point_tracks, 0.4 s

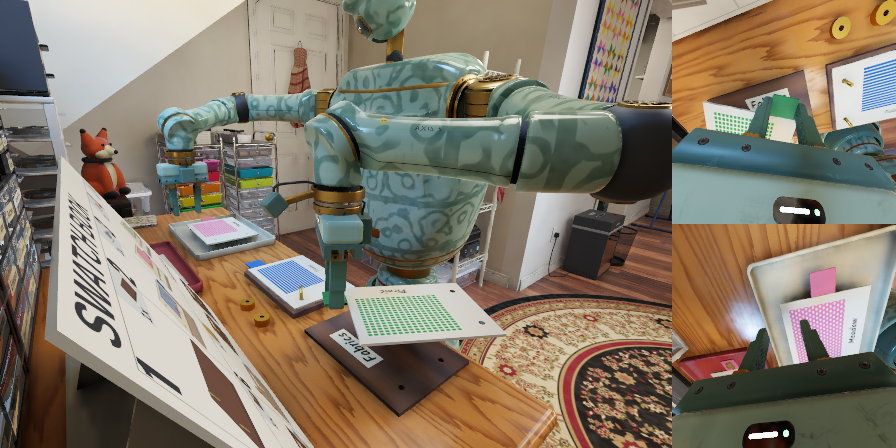R -391 -38 880, -2 96 29, 78 -17 60, 44. L -2 96 472, -3 95 30, -14 -30 94, 33. Base. Camera 317, 2 -95 -31
0: (181.2, 162.6, 0.845)
1: (173.2, 210.4, 0.861)
2: (198.7, 207.0, 0.899)
10: (336.3, 209.1, 0.437)
11: (330.9, 282.3, 0.497)
12: (336.0, 300.9, 0.447)
base: (0.000, 0.000, 0.000)

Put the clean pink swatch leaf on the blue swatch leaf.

0: (200.1, 163.6, 0.908)
1: (192.7, 208.0, 0.925)
2: (215.9, 204.8, 0.963)
10: (336.1, 209.0, 0.436)
11: (332.3, 287.6, 0.482)
12: (334.2, 294.8, 0.463)
